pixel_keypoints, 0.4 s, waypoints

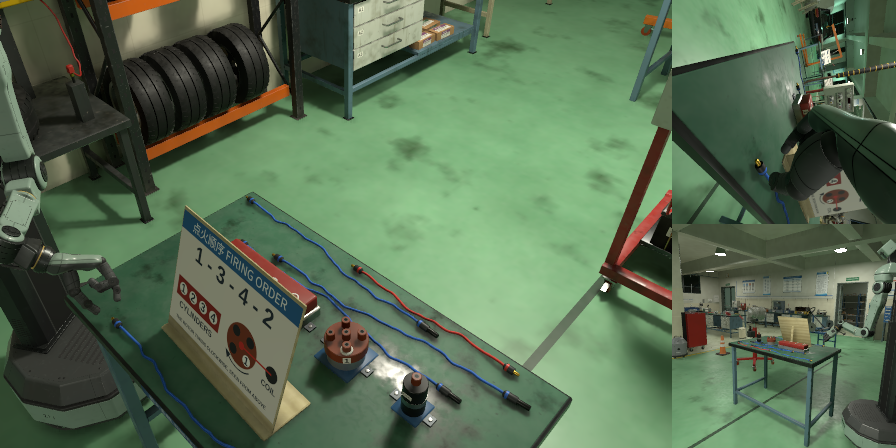R -569 191 1422, 46 87 17, 70 -47 54, 21, tips 20 28 148, 20 84 150, 8 53 90, -13 48 80. Base. Camera 1920, -1 -77 -64

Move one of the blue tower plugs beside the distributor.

R258580515273651513290635515t500501500i500500500m500500500r500500500
